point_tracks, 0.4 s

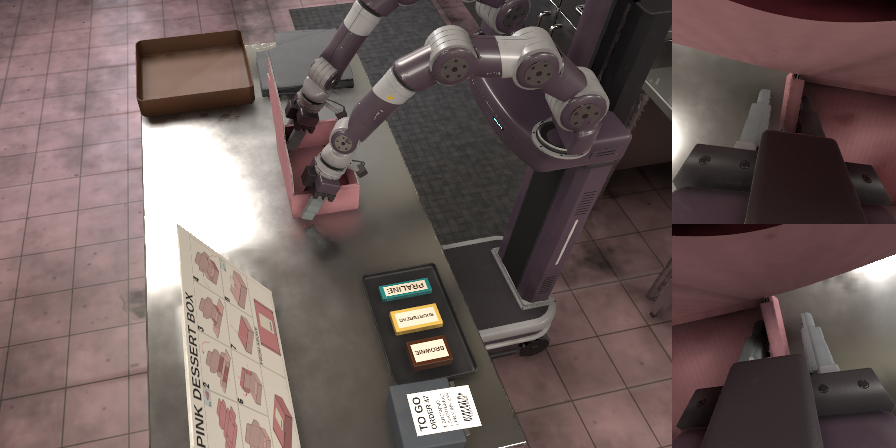R -120 -221 1584, -42 61 67, -17 -78 60, 38. L -69 -36 1426, -41 68 61, -20 -72 67, 30. Base. Camera 1086, 1 -65 -76
0: (307.2, 104.7, 1.504)
1: (290.5, 146.3, 1.567)
2: (287.8, 131.0, 1.602)
10: (326.3, 170.4, 1.353)
11: (304.0, 200.2, 1.443)
12: (307.6, 215.2, 1.410)
base: (0.000, 0.000, 0.000)

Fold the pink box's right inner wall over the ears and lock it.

0: (307.2, 104.2, 1.502)
1: (290.0, 145.8, 1.565)
2: (287.3, 130.4, 1.599)
10: (326.4, 170.3, 1.354)
11: (304.2, 200.2, 1.443)
12: (307.8, 215.2, 1.410)
